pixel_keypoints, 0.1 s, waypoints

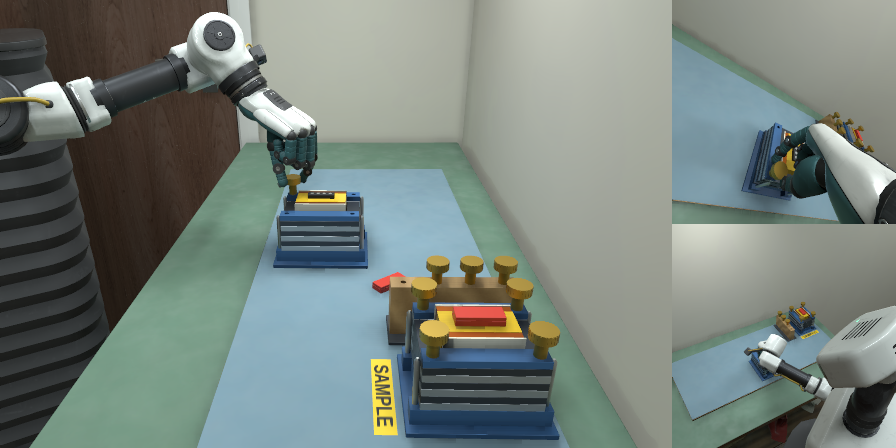R -66 -73 835, 1 91 41, 96 11 -27, 1, tips 2 35 124, 29 57 125, 7 45 70, -10 42 62, -21 40 56. Base. Camera 398, -1 -91 -41

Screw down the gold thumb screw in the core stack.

R453313500451427499462429500t514508498i493489496m500500499r500500500l500500499 B500499500
